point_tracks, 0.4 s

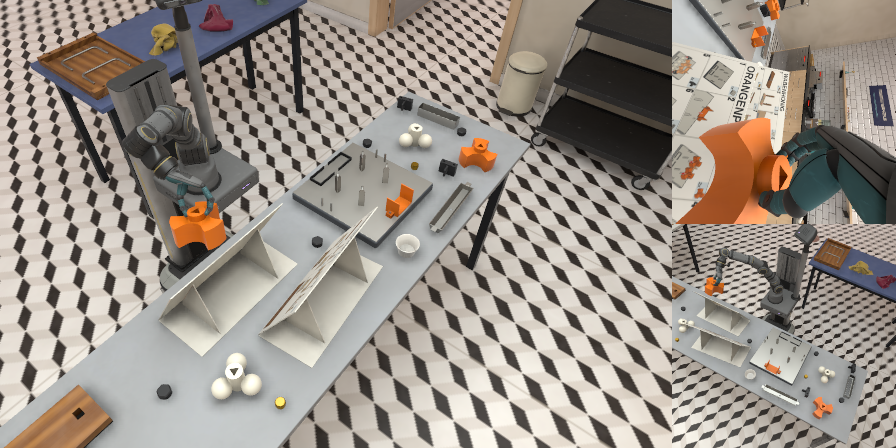R -357 -31 1284, 10 98 19, 99 -11 7, 39, tips 12 14 104, 20 65 105, 5 65 105. Base. Camera 1334, 1 -66 -75
0: (188.2, 163.9, 1.262)
1: (183.9, 212.0, 1.283)
2: (207.1, 209.4, 1.286)
3: (0.012, 0.014, 0.104)
4: (0.020, 0.065, 0.105)
5: (0.005, 0.065, 0.105)
base: (0.000, 0.000, 0.000)

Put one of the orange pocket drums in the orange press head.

0: (188.3, 163.5, 1.262)
1: (186.9, 211.3, 1.283)
2: (204.3, 209.4, 1.286)
3: (0.014, 0.039, 0.098)
4: (0.019, 0.052, 0.103)
5: (0.005, 0.051, 0.101)
base: (0.024, 0.123, -0.002)
